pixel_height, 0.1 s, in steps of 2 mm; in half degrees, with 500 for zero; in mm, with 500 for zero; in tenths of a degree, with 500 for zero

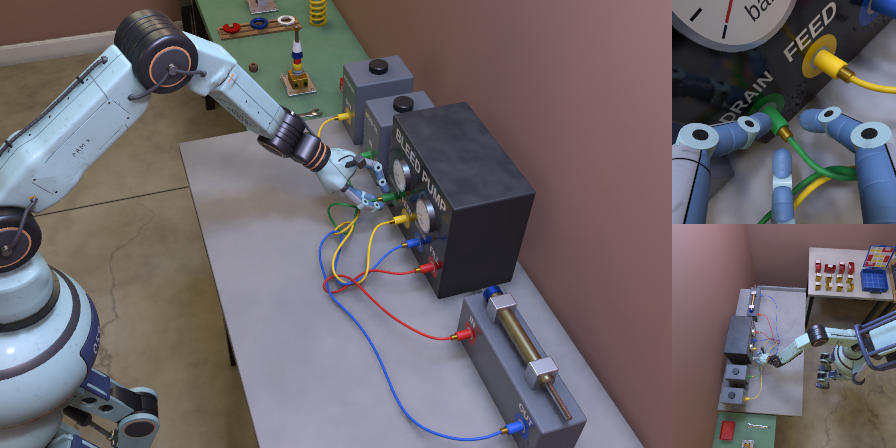R 101 1018 1127, 78 63 -1, -56 68 -47, 30, tips 0 -20 147, 22 11 147, -22 11 147. Base. Camera 1931, 1 70 72, 100 -1 0

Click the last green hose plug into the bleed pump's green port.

R369190465500499501499t500500500i497499500m499501500 B500500500
